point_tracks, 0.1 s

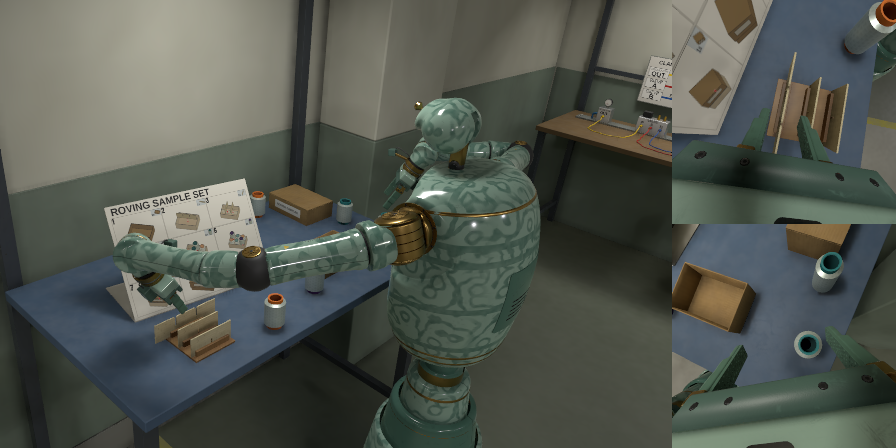R 173 -86 1972, -58 71 41, 11 -43 90, 110. L -392 196 1447, 25 64 73, 75 35 -56, 40. Base. Camera 937, 9 -89 -44
0: (409.2, 170.4, 1.923)
1: (386.1, 205.0, 1.913)
2: (387.2, 189.9, 2.030)
10: (151.7, 274.9, 1.359)
11: (182.5, 308.1, 1.430)
12: (167.8, 297.8, 1.463)
base: (0.000, 0.000, 0.000)

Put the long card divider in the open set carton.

0: (409.2, 170.5, 1.923)
1: (386.1, 205.0, 1.913)
2: (387.2, 190.0, 2.030)
10: (152.2, 275.2, 1.360)
11: (182.7, 308.5, 1.431)
12: (168.0, 298.2, 1.464)
